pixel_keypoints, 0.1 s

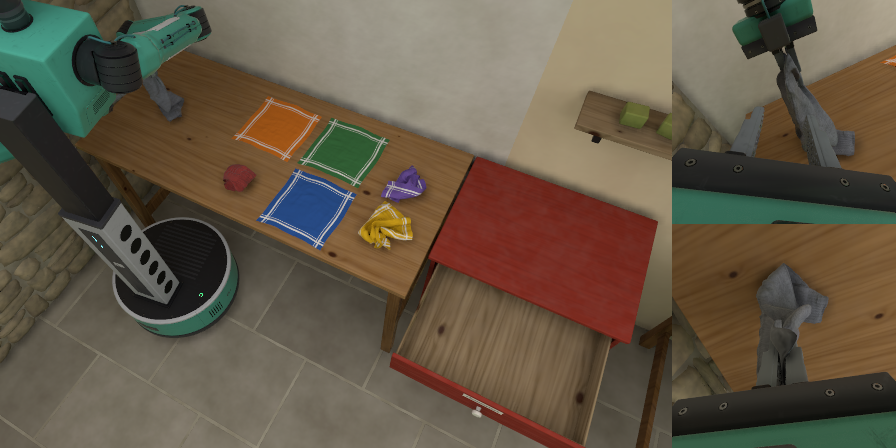R -760 -619 2019, 7 45 89, 78 54 -33, 5. L -863 -538 1945, 57 -62 53, 66 74 15, 44. Base. Camera 2385, -4 -52 -85

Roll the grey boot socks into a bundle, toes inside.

R302242494315271496317273498 L258319500 B500500500
